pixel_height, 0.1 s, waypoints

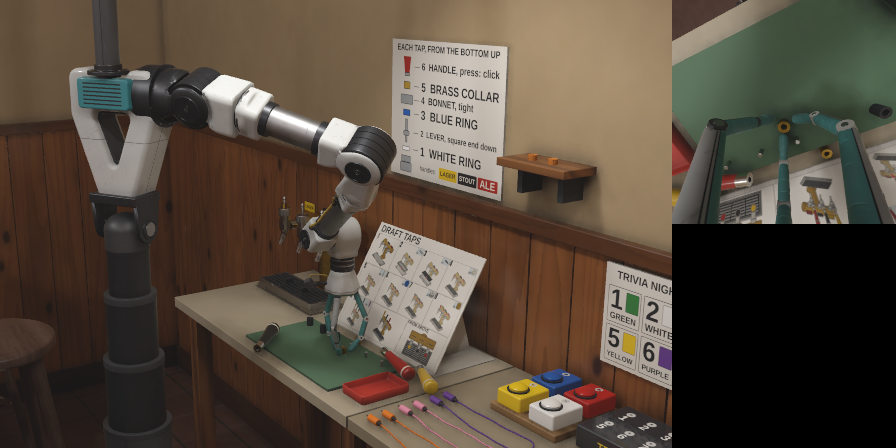R 13 860 2088, 0 100 0, 34 0 94, 29, tips 0 -21 200, 18 10 200, -18 10 200. Base. Camera 882, 0 25 97, 100 0 0

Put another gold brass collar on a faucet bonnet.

R341347022500499500488t500506500i495497500m506497500 B500500500
